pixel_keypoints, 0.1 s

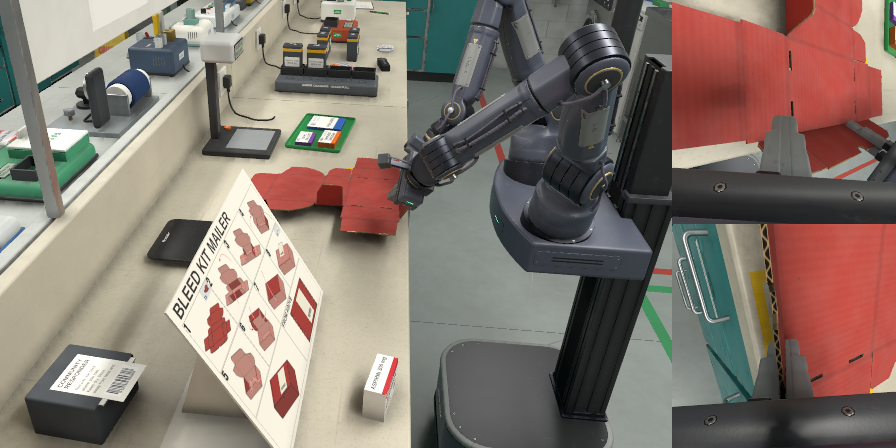R 178 -109 1628, -56 75 35, -82 -55 -14, 3. L 129 -64 1392, -33 29 90, 22 -90 37, 0. Base. Camera 744, 3 -87 -50

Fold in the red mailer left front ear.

R597383500568438498564433499 L600441492573458492570474491 B500500500
